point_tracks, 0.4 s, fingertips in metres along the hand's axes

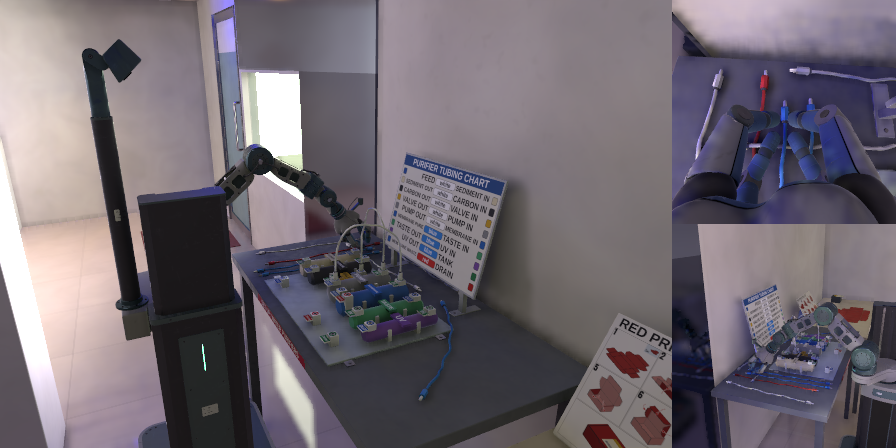R 104 67 1949, 55 65 52, -15 69 -71, 23, tips 0 -21 158, 21 0 158, 0 21 157, -20 0 157. Base. Camera 728, -2 -95 -32
0: (344.8, 220.1, 1.887)
1: (361.8, 236.0, 1.964)
2: (360.5, 243.7, 1.934)
3 thumb: (0.000, -0.021, 0.158)
4 index: (0.021, 0.000, 0.158)
5 middle: (0.000, 0.021, 0.157)
6 ring: (-0.020, 0.000, 0.157)
base: (0.000, 0.000, 0.000)

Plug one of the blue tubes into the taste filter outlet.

0: (349.5, 225.1, 1.898)
1: (366.1, 240.6, 1.976)
2: (365.0, 248.4, 1.946)
6 ring: (-0.021, 0.000, 0.158)
